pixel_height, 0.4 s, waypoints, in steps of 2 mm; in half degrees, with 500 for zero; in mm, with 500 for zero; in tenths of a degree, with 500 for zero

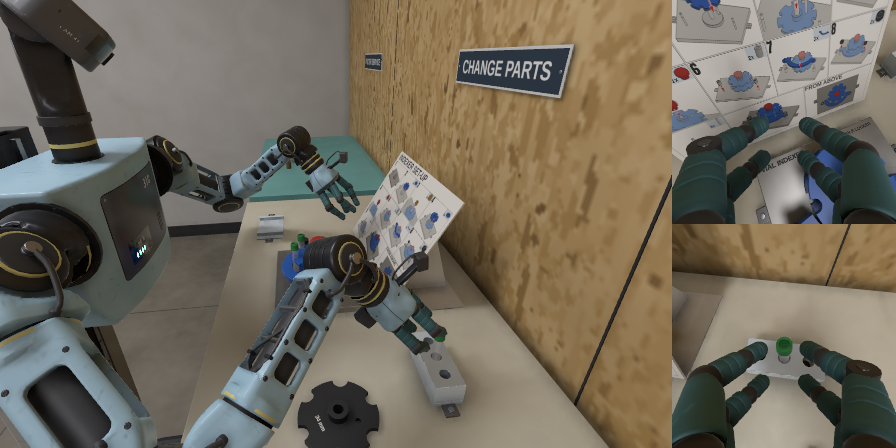R 142 410 441, 67 72 18, 26 0 -97, 29, tips 18 -23 131, 19 22 131, -19 22 131, -19 -23 131. L 28 362 840, 62 77 -17, -26 0 -96, 27, tips 19 21 131, 19 -22 131, -19 -21 131, -19 22 131. Base. Camera 1378, -1 44 90, 100 1 0

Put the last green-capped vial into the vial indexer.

R429339469501500500499t500500500i500500500m500500500r500500500 L347207508500500500501m500501500r500499500 B500500500
